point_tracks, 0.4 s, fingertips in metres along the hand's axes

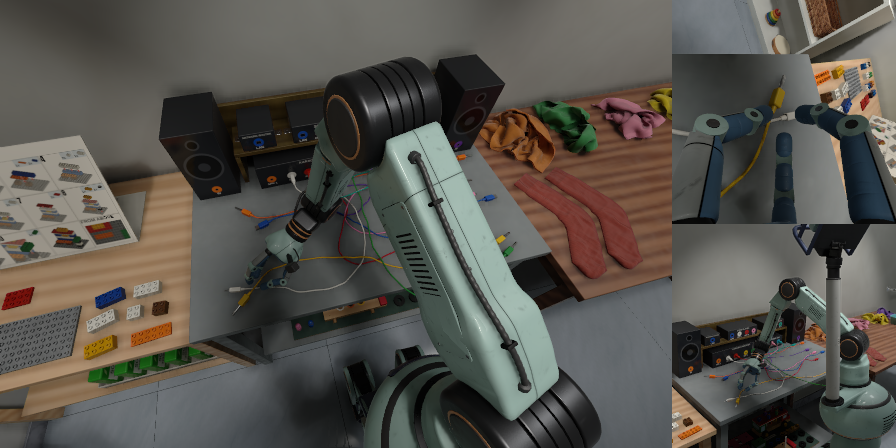R -194 137 689, -64 74 19, -76 -65 -4, 27, tips 0 -21 146, 18 11 146, -18 11 146. Base. Head -15 58. Camera 714, 0 -53 -85
0: (286.3, 242.8, 0.667)
1: (264.1, 284.2, 0.690)
2: (249.5, 272.2, 0.688)
3 thumb: (0.000, -0.021, 0.146)
4 index: (0.018, 0.011, 0.146)
5 middle: (-0.018, 0.011, 0.146)
base: (0.000, 0.000, 0.000)
head: (-0.262, 1.013)

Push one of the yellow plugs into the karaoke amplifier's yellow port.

0: (270.8, 248.8, 0.643)
1: (253.3, 290.2, 0.680)
2: (239.7, 277.6, 0.686)
4 index: (0.018, 0.010, 0.146)
5 middle: (-0.018, 0.010, 0.146)
head: (-0.260, 1.011)
